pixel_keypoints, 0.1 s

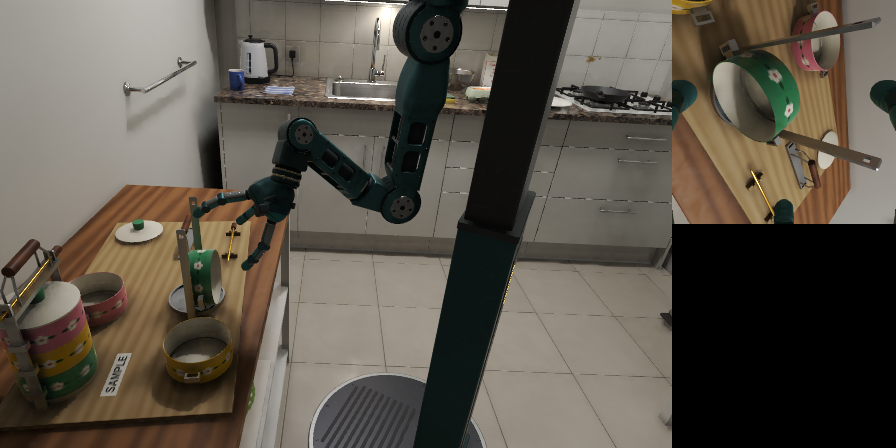R -218 16 926, -77 58 27, -50 -81 31, 143, tips 0 -80 153, 69 40 153, -69 40 153. Base. Camera 652, 5 -88 -48

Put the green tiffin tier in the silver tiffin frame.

R441472513419566534378473488t500500500i500500500m500500500 B500500500
